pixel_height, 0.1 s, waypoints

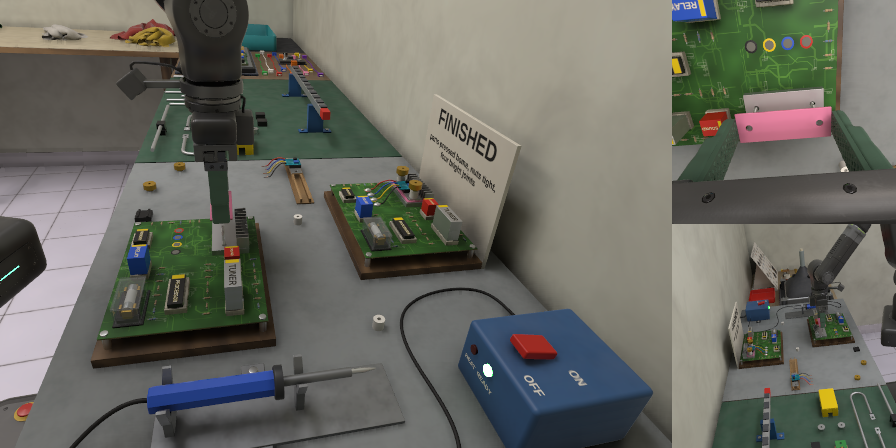R -134 268 505, 0 100 0, -23 0 97, 79. Base. Camera 361, 3 51 86, 100 -7 0

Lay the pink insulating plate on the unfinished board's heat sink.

R221208075500500500490 B500501500
